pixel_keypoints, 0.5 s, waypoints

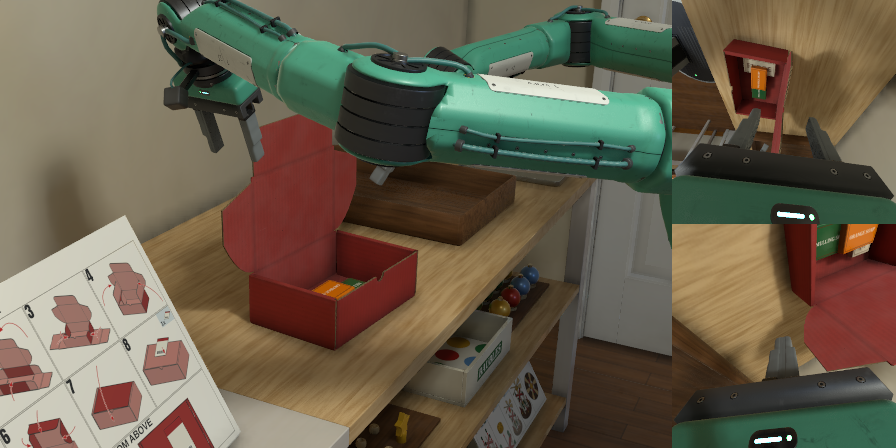R 74 -82 1682, -53 82 22, -50 -9 -86, 0. L -141 -109 1372, 19 75 63, -83 -21 51, 62. Base. Camera 664, 2 -94 -35

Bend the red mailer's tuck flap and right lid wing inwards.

R554337506 L401270530412371521434379536 B500500500
